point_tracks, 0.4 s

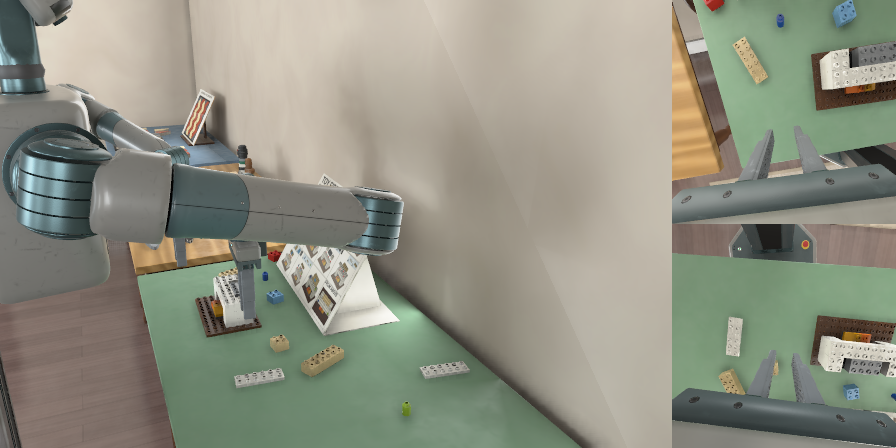R -188 181 1216, 1 94 35, -31 -33 89, 29. L -407 90 1491, 0 94 34, 36 31 -88, 37. Base. Camera 675, 0 -94 -34
0: (243.5, 256.1, 1.174)
1: (249.0, 313.0, 1.194)
2: (245.0, 302.4, 1.238)
10: (175.3, 213.9, 1.451)
11: (181.1, 261.3, 1.466)
12: (178.6, 253.3, 1.516)
base: (0.000, 0.000, 0.000)

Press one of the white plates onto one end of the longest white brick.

0: (252.4, 286.8, 1.082)
1: (257.6, 348.2, 1.101)
2: (253.5, 335.5, 1.145)
10: (175.3, 214.0, 1.450)
11: (181.1, 261.3, 1.466)
12: (178.6, 253.3, 1.516)
